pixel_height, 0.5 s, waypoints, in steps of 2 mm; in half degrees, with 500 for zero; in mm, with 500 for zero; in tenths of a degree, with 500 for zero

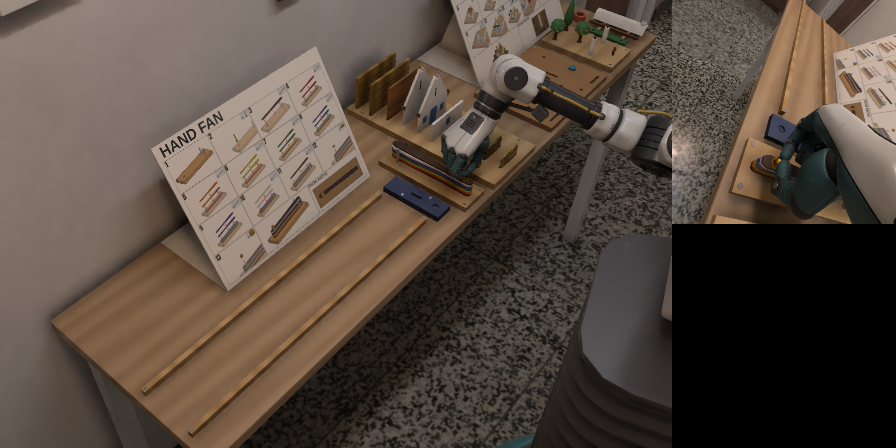R 262 1030 1142, -2 100 -2, -77 -2 -64, 0, tips 18 37 105, 19 51 106, 7 43 73, -10 40 65, -21 39 58. Base. Camera 1866, 0 72 70, 100 0 0

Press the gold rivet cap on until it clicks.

R464181410500500500501t501504499i501496499m499500499r500500498l501500498 B500500500
